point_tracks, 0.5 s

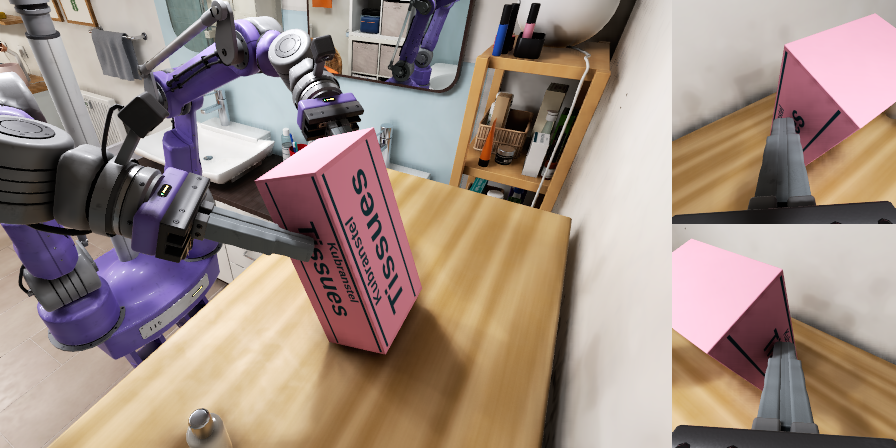R -35 22 355, 93 28 24, 3 60 -80, 0. L 40 -54 456, 41 80 -43, -90 27 -35, 0. Camera 1626, 0 -80 -61
0: (170.0, 210.3, 0.326)
1: (299.7, 239.4, 0.363)
2: (298.6, 253.0, 0.347)
10: (328.0, 114.3, 0.508)
11: (360.1, 181.4, 0.452)
12: (374.1, 177.7, 0.459)

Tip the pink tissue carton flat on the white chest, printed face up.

0: (178.4, 178.9, 0.406)
1: (281.3, 210.9, 0.449)
2: (279.9, 220.7, 0.433)
10: (310.0, 107.4, 0.584)
11: (333.6, 168.2, 0.535)
12: (345.9, 165.3, 0.542)
